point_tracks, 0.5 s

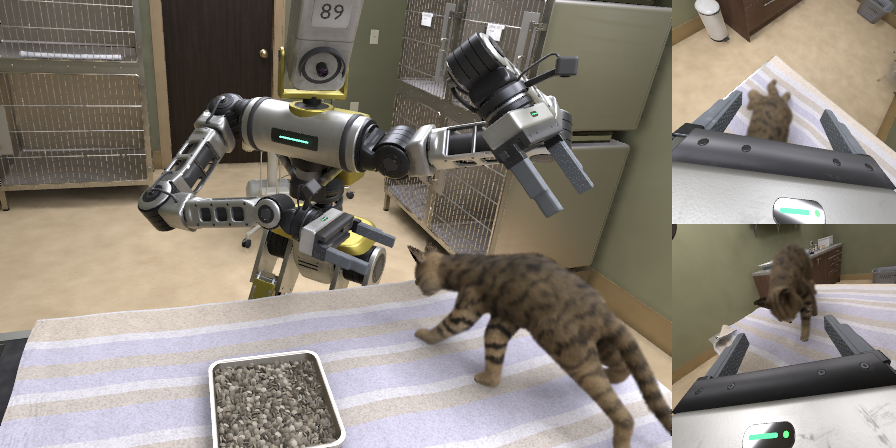R 68 50 865, 87 35 -35, -47 34 -82, 106. L 293 -39 638, 51 84 -15, -66 28 -70, 110. Camera 522, 7 -90 -43
0: (314.7, 227.1, 0.907)
1: (388.1, 238.3, 0.916)
2: (358.7, 267.0, 0.814)
10: (512.1, 115.9, 0.656)
11: (547.1, 205.5, 0.592)
12: (581.8, 181.4, 0.683)

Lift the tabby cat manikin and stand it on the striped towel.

done
